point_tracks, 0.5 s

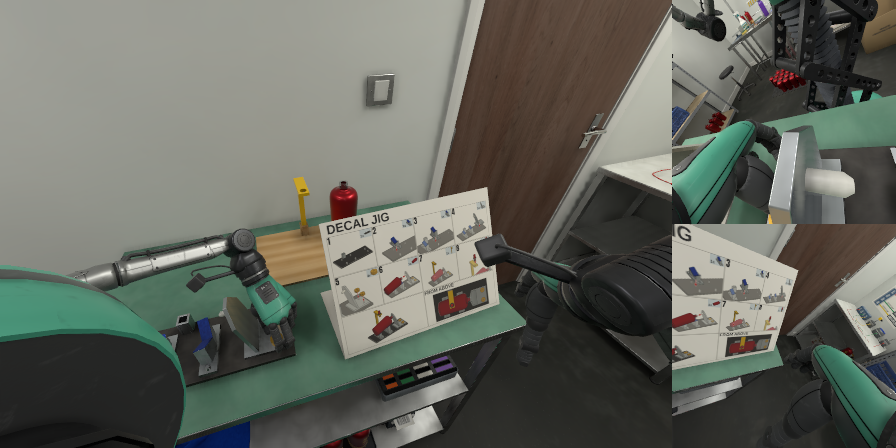R 273 140 385, 2 80 60, 50 -53 69, 96, tips 15 -12 123, 21 106 124, 4 106 125, -13 107 122, -28 104 102. L -135 249 587, 2 84 54, -72 -36 60, 37, tips 15 -21 124, 24 -73 125, 7 -73 125, -10 -40 66, -22 -39 59. Base. Head 30 34. Camera 585, -2 -80 -60
0: (565.0, 260.0, 0.314)
1: (523.7, 354.6, 0.345)
2: (524.3, 291.5, 0.425)
3: (0.015, -0.012, 0.123)
4: (0.021, 0.106, 0.124)
5: (0.004, 0.106, 0.125)
6: (-0.013, 0.107, 0.122)
7: (-0.028, 0.104, 0.102)
10: (264.6, 298.3, 0.522)
11: (266.1, 328.1, 0.604)
12: (281.2, 344.2, 0.570)
13: (0.015, -0.021, 0.124)
14: (0.024, -0.073, 0.125)
15: (0.007, -0.073, 0.125)
16: (-0.010, -0.040, 0.066)
17: (-0.022, -0.039, 0.059)
base: (0.000, 0.000, 0.000)
head: (0.519, 0.601)

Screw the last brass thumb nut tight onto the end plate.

0: (564.9, 259.9, 0.314)
1: (523.7, 354.3, 0.346)
2: (524.2, 291.4, 0.426)
10: (264.3, 301.7, 0.517)
11: (266.2, 327.9, 0.604)
12: (282.4, 343.9, 0.573)
14: (0.024, -0.074, 0.125)
16: (-0.010, -0.040, 0.065)
17: (-0.021, -0.039, 0.059)
